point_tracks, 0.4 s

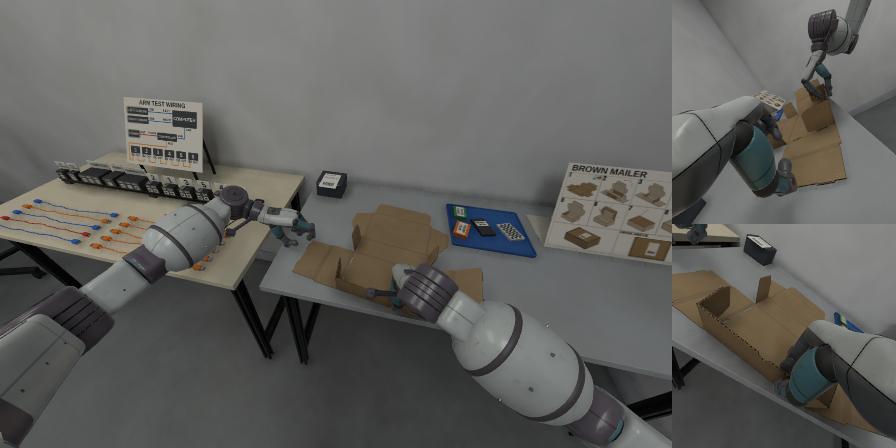R 169 213 680, -1 75 66, 22 -65 73, 0, tips 23 40 152, 28 59 152, 6 55 150. L -106 60 810, 51 67 54, -86 33 39, 21, tips 24 -29 133, 25 -87 135, 9 -54 93. Base. Camera 656, 0 -75 -66
0: (403.7, 272.8, 0.601)
1: (395.0, 302.2, 0.673)
2: (395.2, 295.9, 0.688)
3: (0.023, 0.040, 0.152)
4: (0.028, 0.059, 0.152)
5: (0.006, 0.055, 0.150)
10: (280.6, 216.2, 0.745)
11: (298.2, 242.7, 0.818)
12: (308.1, 239.0, 0.802)
13: (0.024, -0.029, 0.133)
14: (0.025, -0.087, 0.135)
15: (0.009, -0.054, 0.093)
base: (0.000, 0.000, 0.000)

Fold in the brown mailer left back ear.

0: (403.2, 274.7, 0.607)
1: (394.8, 303.8, 0.679)
2: (395.1, 297.6, 0.694)
3: (0.025, 0.071, 0.141)
4: (0.029, 0.042, 0.144)
5: (0.006, 0.052, 0.148)
10: (273.8, 220.8, 0.747)
11: (293.2, 246.6, 0.819)
12: (302.8, 242.5, 0.802)
